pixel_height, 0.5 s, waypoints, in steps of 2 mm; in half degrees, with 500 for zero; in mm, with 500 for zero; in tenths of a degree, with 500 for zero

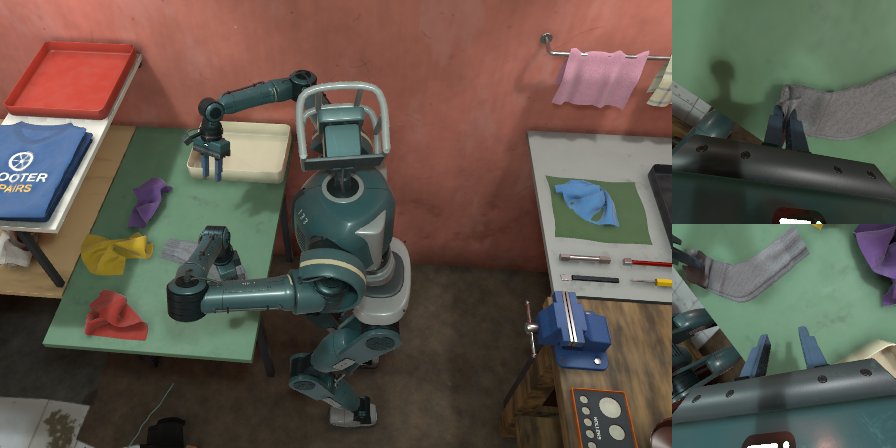R -400 1303 1209, -10 91 -40, -84 14 53, 40. L -330 1422 894, 1 100 -4, -41 4 91, 6. Base. Camera 2274, -1 79 61, 100 1 0

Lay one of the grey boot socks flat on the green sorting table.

R211174485500500500500 L224268431475500488501 B499500500
